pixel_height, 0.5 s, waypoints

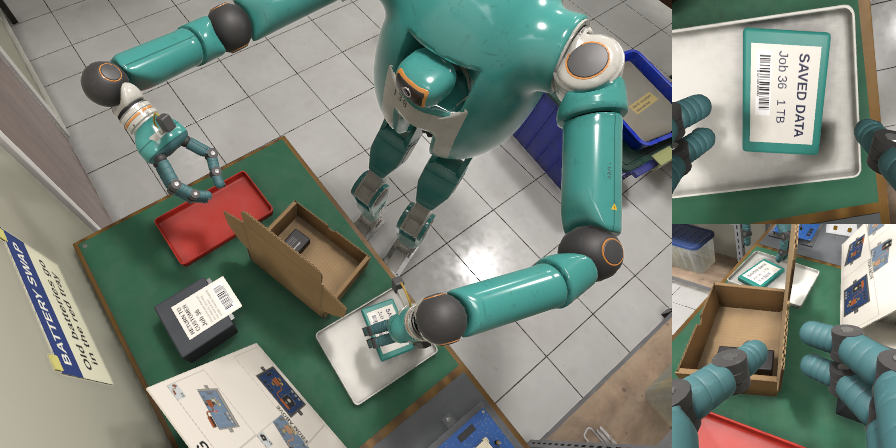R -183 667 387, 70 47 -54, -55 -13 -82, 20, tips 0 -19 146, 12 18 147, -12 18 147. L 171 827 180, -8 98 17, 93 1 36, 89, tips 0 54 145, 12 -53 147, -12 -53 147. Base. Camera 911, 6 90 43, 100 -6 0

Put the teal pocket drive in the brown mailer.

R209187244500500500501t500500500i500500500m500500500 L390331028501500500501t500500500i500500500m500500500
